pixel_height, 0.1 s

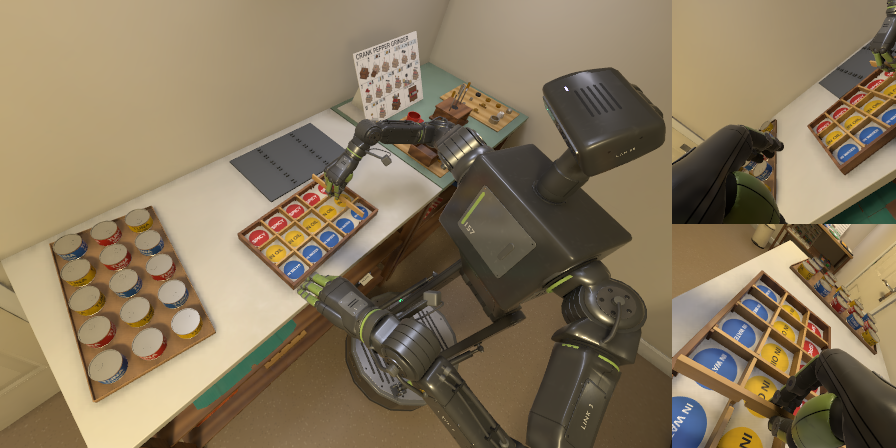R 96 783 709, -5 100 -2, -71 -5 -70, 2, tips 15 37 124, 24 53 126, 6 54 125, -10 40 60, -20 38 56. L 65 606 251, -19 96 22, 65 29 -70, 96, tips 15 12 123, 21 -106 124, 4 -106 125, -13 -107 122, -28 -104 102. Base. Camera 851, 9 80 60, 99 -12 0

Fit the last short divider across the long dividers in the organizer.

R335195056496501501498t502512496i499496499m500496498r500500499l501500500 L332303245 B500500500
